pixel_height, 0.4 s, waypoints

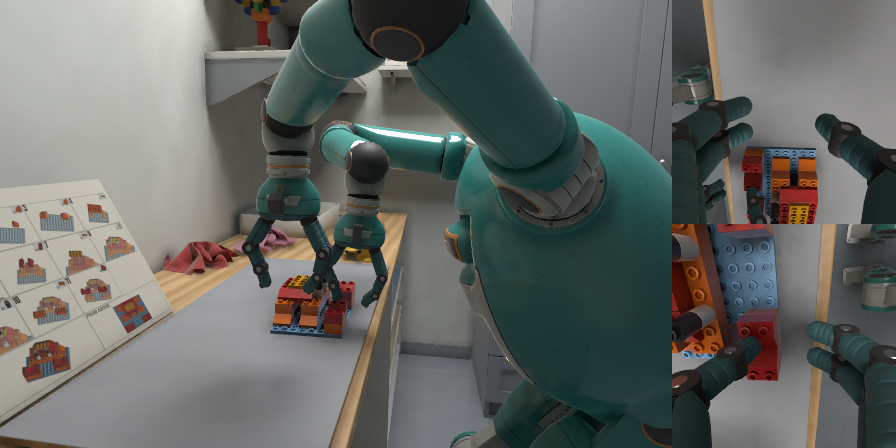R 33 262 833, -9 100 1, 98 9 -15, 36, tips 0 -27 146, 12 26 147, -12 26 146. L -67 191 674, -1 100 -1, -99 0 17, 49, tips 0 34 145, 12 -33 147, -12 -33 146. Base. Camera 338, 0 16 99, 100 -1 0

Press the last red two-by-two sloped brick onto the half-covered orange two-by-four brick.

R350280097500500499514t500493500i500507500m500507501 L287278147500500500501t500500500i500500500m500500500
